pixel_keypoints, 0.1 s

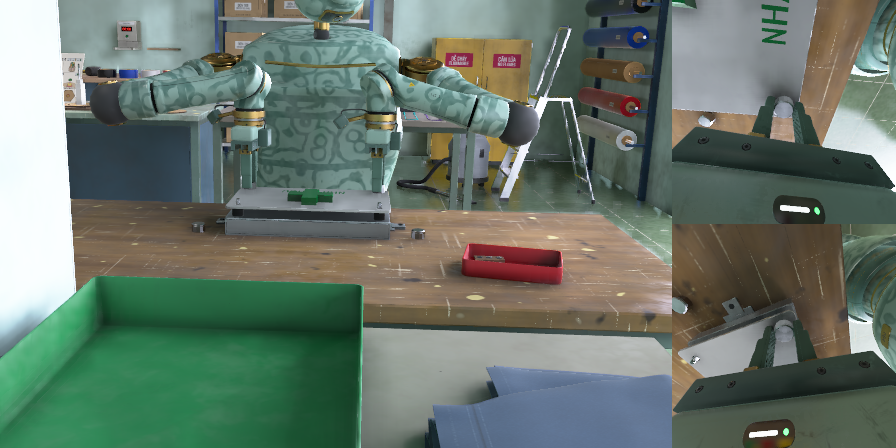R -186 -93 1637, -2 97 24, 18 -24 96, 26. L 90 -84 1628, -2 97 23, 18 -22 96, 26. Base. Camera 377, 2 -97 -24

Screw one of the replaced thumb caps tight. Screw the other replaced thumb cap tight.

R413351500409438495417430505 L543356500543437504539444495 B500500500
